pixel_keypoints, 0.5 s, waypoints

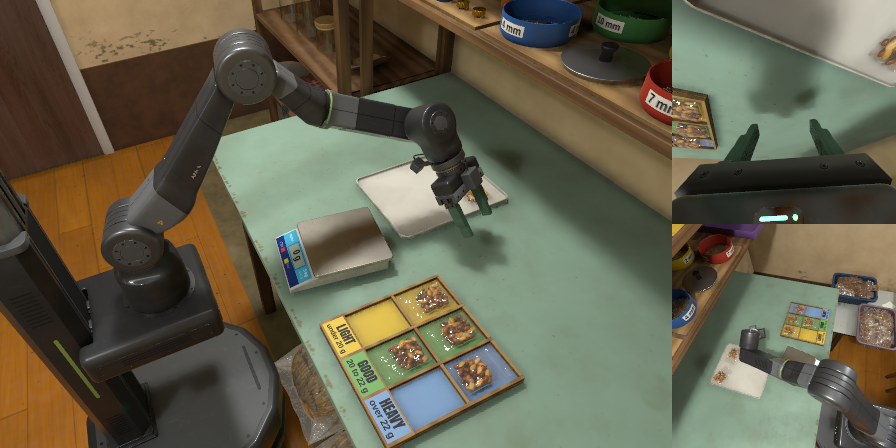R 289 -8 1021, 48 83 29, 63 -55 55, 72. Base. Camera 781, -5 -73 -68

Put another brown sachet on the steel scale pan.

R629350641621434639655419609 B500500500
